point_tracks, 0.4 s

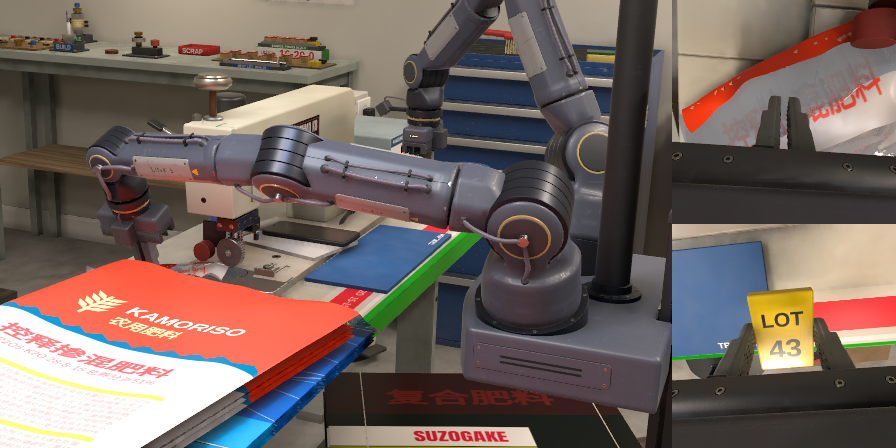R 167 -78 2072, -2 96 28, 40 -25 89, 54. L -309 71 1750, 14 80 58, 91 13 -38, 6. Base. Camera 586, 2 -96 -28
0: (422.7, 123.3, 2.039)
1: (413.8, 187.6, 2.040)
2: (426.0, 179.5, 2.105)
10: (131.0, 207.0, 1.680)
11: (155.6, 266.6, 1.745)
12: (142.3, 264.4, 1.755)
base: (0.000, 0.000, 0.000)

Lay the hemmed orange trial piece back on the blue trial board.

0: (422.9, 123.3, 2.039)
1: (414.6, 187.0, 2.043)
2: (425.4, 179.9, 2.101)
10: (132.1, 201.4, 1.679)
11: (154.2, 263.1, 1.742)
12: (130.1, 263.8, 1.743)
